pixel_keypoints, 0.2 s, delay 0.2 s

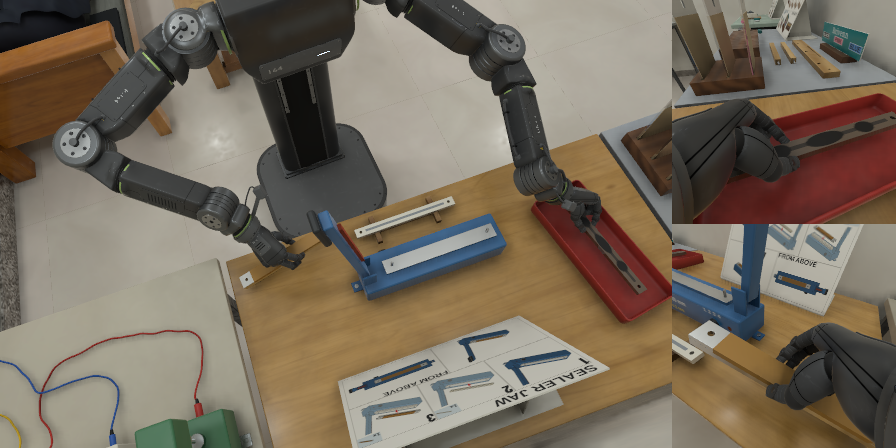R -90 58 1067, 54 10 84, 45 80 -39, 23, tips 13 22 104, 19 57 105, 4 57 105, -9 36 47, -17 32 45. L 567 4 1072, 35 81 47, -88 46 -12, 7, tips 13 -27 104, 12 -55 105, 5 -38 52, -8 -35 47, -18 -35 42. Base. Camera 1068, -8 -40 -91

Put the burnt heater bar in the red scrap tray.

R423532500456529497462545502t505537482i498479492m500482492r500499499l501500500 L739441521741510520748504519t503475489i505526489m500500500r500500500l500500500 B500500500
